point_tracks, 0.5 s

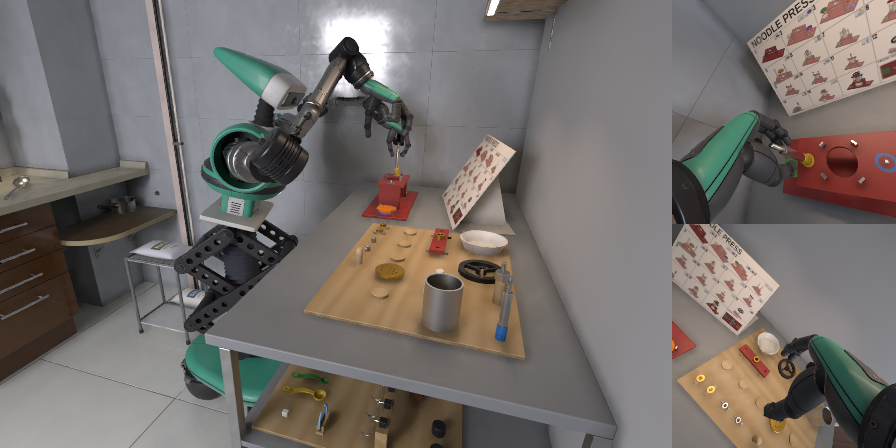R 134 -244 999, 5 94 34, 100 -3 -6, 79, tips 15 0 124, 24 93 126, 7 94 125, -10 40 66, -21 39 60. L 243 -279 1485, 0 94 34, -99 5 -16, 24, tips 15 -27 124, 24 -66 125, 6 -67 125, -10 -40 66, -21 -39 59. Base. Camera 447, 0 -94 -35
0: (385.1, 82.7, 0.957)
1: (366.8, 131.8, 1.002)
2: (404.3, 130.0, 0.996)
3: (0.015, 0.000, 0.124)
4: (0.024, 0.093, 0.126)
5: (0.007, 0.094, 0.125)
6: (-0.010, 0.040, 0.066)
7: (-0.021, 0.039, 0.060)
10: (398.4, 120.9, 1.444)
11: (391.2, 152.5, 1.481)
12: (401.9, 152.2, 1.488)
13: (0.015, -0.027, 0.124)
14: (0.024, -0.066, 0.125)
15: (0.006, -0.067, 0.125)
16: (-0.010, -0.040, 0.066)
17: (-0.021, -0.039, 0.059)
base: (0.000, 0.000, 0.000)

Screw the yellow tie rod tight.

0: (385.3, 82.8, 0.957)
1: (366.8, 132.0, 1.002)
2: (404.5, 130.1, 0.995)
4: (0.024, 0.094, 0.125)
10: (398.5, 121.0, 1.443)
11: (395.9, 153.1, 1.468)
12: (397.4, 151.7, 1.500)
13: (0.015, -0.031, 0.124)
14: (0.024, -0.061, 0.125)
15: (0.006, -0.063, 0.125)
16: (-0.010, -0.040, 0.065)
